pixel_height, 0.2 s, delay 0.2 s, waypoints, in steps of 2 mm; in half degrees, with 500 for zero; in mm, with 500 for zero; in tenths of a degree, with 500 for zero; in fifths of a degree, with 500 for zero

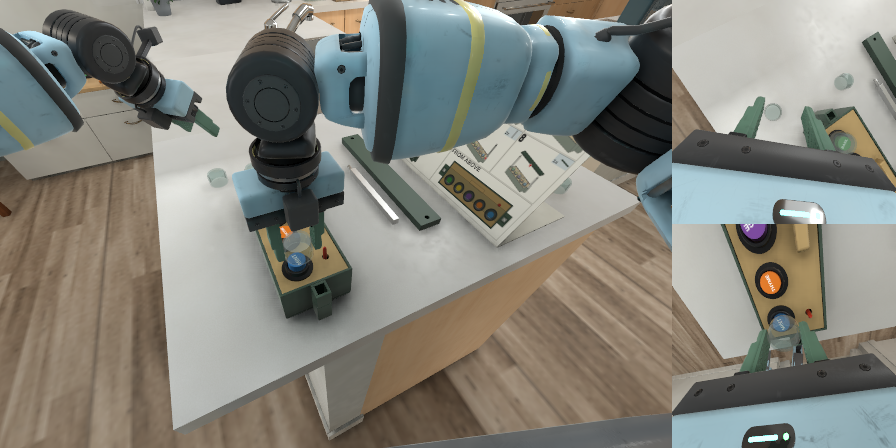R -52 304 245, -2 100 0, 91 2 41, 41. L -269 284 526, 20 81 54, 95 -1 -33, 52. Base. Head -6 47. Camera 1343, 0 73 68, 100 0 0

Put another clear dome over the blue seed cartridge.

R295245519500499500491 L204145508501508500500 B500500500
